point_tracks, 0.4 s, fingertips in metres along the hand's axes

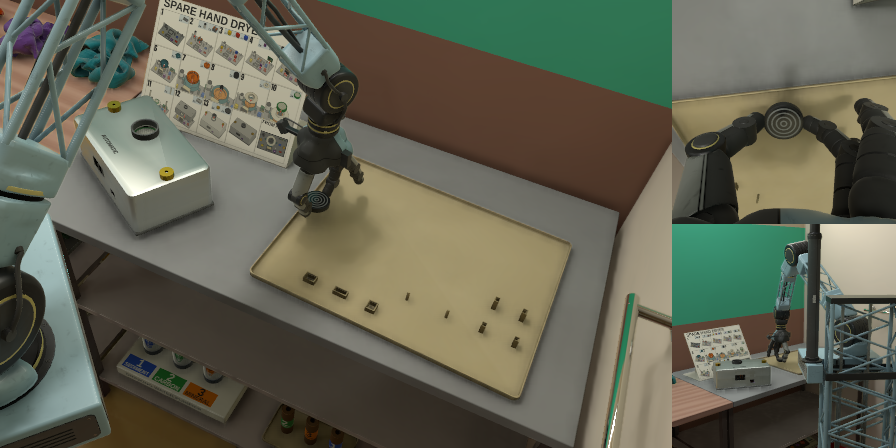R -39 -54 1318, -9 69 72, 59 -55 59, 49, tips 0 -37 176, 30 100 174, 0 35 178, -30 105 172. Base. Camera 1823, 9 -69 -72
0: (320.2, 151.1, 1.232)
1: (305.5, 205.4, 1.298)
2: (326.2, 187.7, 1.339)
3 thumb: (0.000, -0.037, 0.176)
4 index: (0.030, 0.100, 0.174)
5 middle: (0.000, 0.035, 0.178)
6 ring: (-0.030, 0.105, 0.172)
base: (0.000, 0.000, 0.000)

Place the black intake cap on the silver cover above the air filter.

0: (307.8, 108.8, 1.173)
1: (295.4, 166.1, 1.243)
2: (312.8, 152.6, 1.275)
3 thumb: (0.000, -0.030, 0.174)
4 index: (0.030, 0.095, 0.176)
5 middle: (0.000, 0.023, 0.175)
6 ring: (-0.030, 0.102, 0.173)
